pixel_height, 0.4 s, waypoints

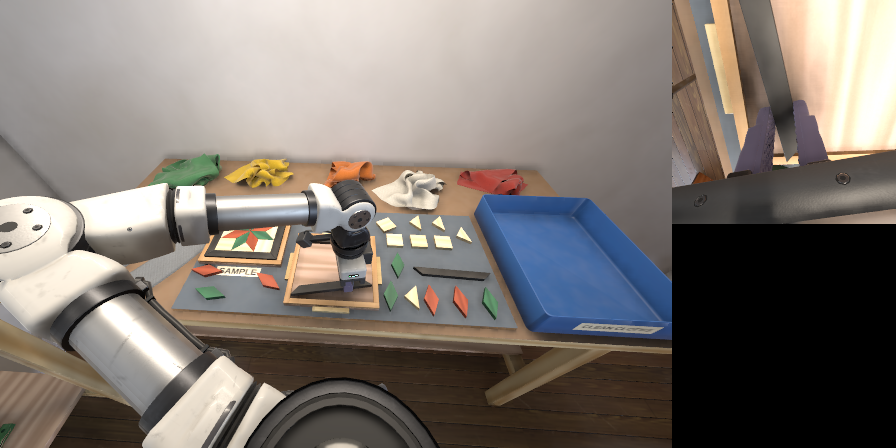R 24 500 321, 0 100 1, -13 -1 99, 19. Base. Camera 547, 0 71 71, 100 0 0

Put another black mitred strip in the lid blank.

R346285039500506500497 B500500500
